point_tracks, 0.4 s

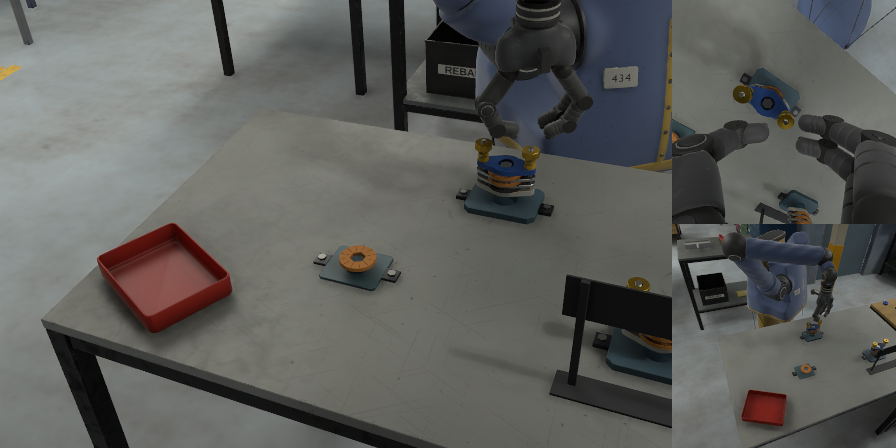R 292 -137 1210, 9 80 60, 99 -13 2, 32, tips 0 -29 159, 15 26 160, -15 26 160. Base. Camera 773, -8 -80 -59
0: (533.9, 58.1, 1.138)
1: (512.1, 133.7, 1.209)
2: (546.3, 129.4, 1.210)
3: (0.000, -0.029, 0.159)
4: (0.015, 0.026, 0.160)
5: (-0.015, 0.026, 0.160)
base: (0.000, 0.000, 0.000)

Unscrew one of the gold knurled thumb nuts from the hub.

0: (532.0, 83.2, 1.160)
1: (510.9, 156.0, 1.231)
2: (544.3, 151.7, 1.232)
3: (0.000, -0.028, 0.159)
